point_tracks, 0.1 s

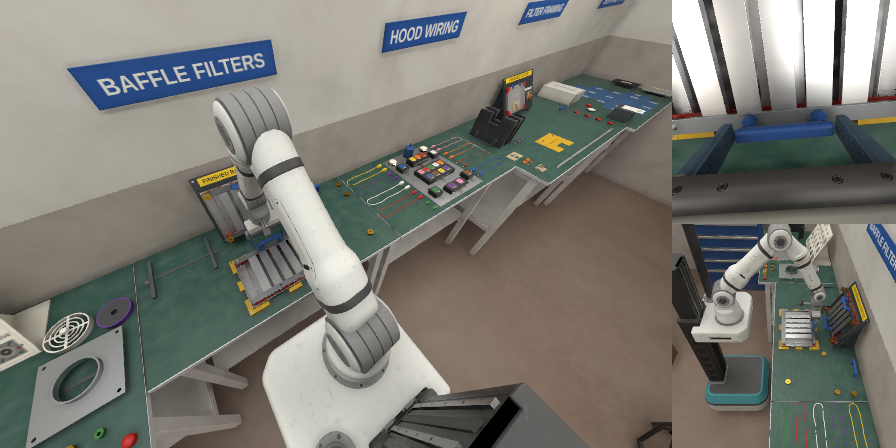R -257 60 863, 0 64 77, -83 42 -35, 107. Base. Camera 769, 0 -64 -77
0: (260.2, 217.9, 0.771)
1: (283.2, 231.3, 0.885)
2: (252.3, 246.0, 0.840)
base: (0.000, 0.000, 0.000)

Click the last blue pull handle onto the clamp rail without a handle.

0: (259.8, 216.8, 0.767)
1: (283.4, 230.2, 0.882)
2: (251.4, 245.3, 0.835)
